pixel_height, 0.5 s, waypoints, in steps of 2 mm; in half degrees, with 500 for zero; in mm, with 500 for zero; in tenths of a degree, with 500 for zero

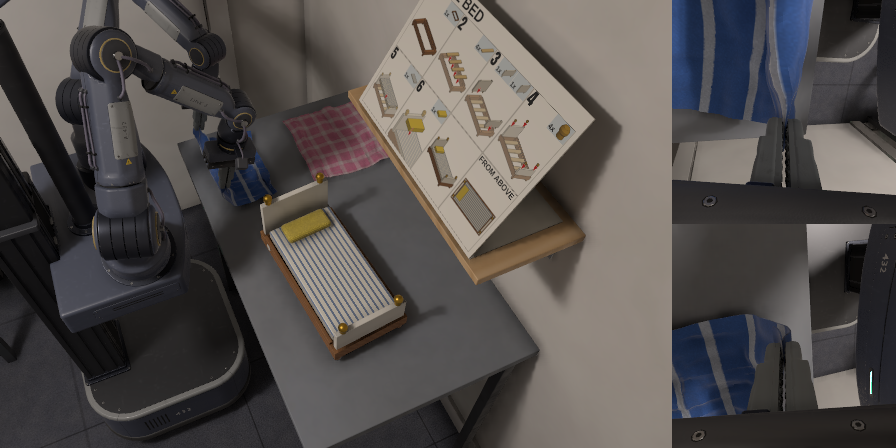R -258 1160 975, -24 97 -11, -88 -26 -40, 2. L -344 1160 1169, -23 97 -11, -88 -26 -39, 3. Base. Camera 2019, 1 81 59, 100 -1 0

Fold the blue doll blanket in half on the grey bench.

R238181422498500503498 L212124422499500504502 B500500500
